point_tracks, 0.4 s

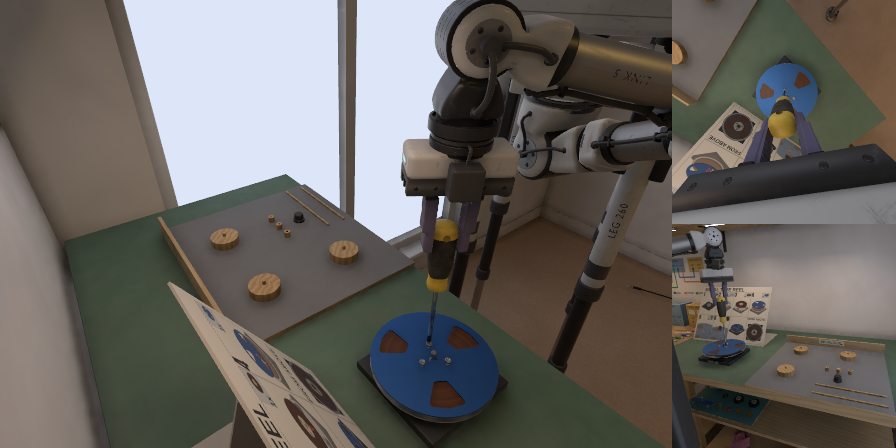R 131 19 479, 2 84 55, 100 -1 -1, 31. Camera 520, -1 -84 -55
0: (458.8, 144.9, 0.414)
1: (422.5, 239.2, 0.480)
2: (465.0, 238.6, 0.479)

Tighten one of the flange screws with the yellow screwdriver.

0: (461.4, 144.4, 0.412)
1: (439.3, 247.5, 0.464)
2: (451.9, 230.3, 0.493)
